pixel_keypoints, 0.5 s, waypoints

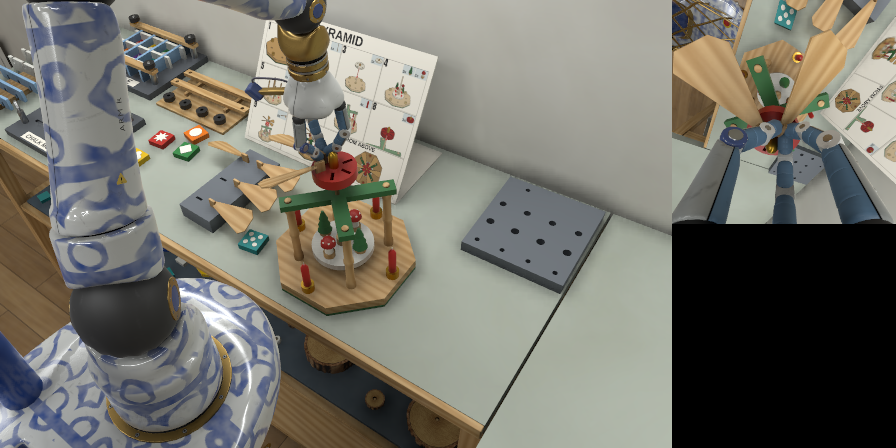R -23 -120 980, 11 67 73, 61 -63 49, 2, tips 0 -10 146, 5 6 146, -7 6 145. Base. Camera 879, -8 -69 -72

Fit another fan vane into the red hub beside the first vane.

R475296500480396498490380501t500496500i503502500m497502500 B500500500
